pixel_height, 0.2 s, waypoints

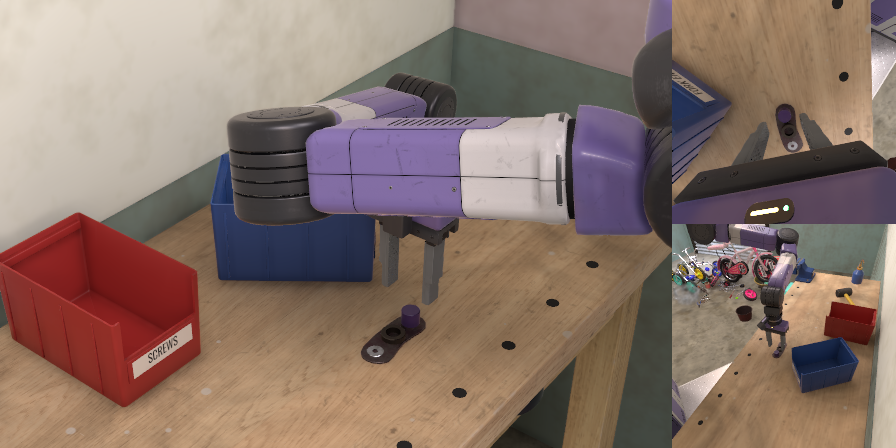R 98 852 1177, 0 100 0, 78 0 -63, 54. Camera 920, 0 54 84, 100 0 0

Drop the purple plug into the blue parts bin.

R410295049
